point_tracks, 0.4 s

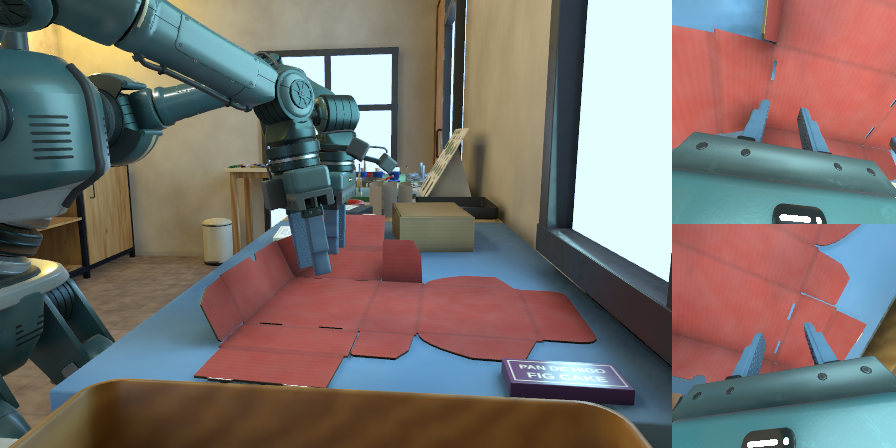R -30 48 669, 17 98 13, 37 6 -93, 54. L -1 32 854, 0 98 19, -22 18 -96, 40. Base. Camera 250, -1 -99 -17
0: (295.0, 168.6, 0.653)
1: (302.9, 256.7, 0.703)
2: (321.6, 264.3, 0.634)
10: (334.3, 169.7, 0.832)
11: (330.2, 246.5, 0.826)
12: (338.2, 238.6, 0.883)
base: (0.000, 0.000, 0.000)

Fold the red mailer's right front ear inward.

0: (203.1, 153.4, 0.630)
1: (223.4, 249.3, 0.656)
2: (251.3, 241.2, 0.627)
10: (332.3, 210.1, 0.841)
11: (328.5, 286.4, 0.834)
12: (336.5, 276.0, 0.892)
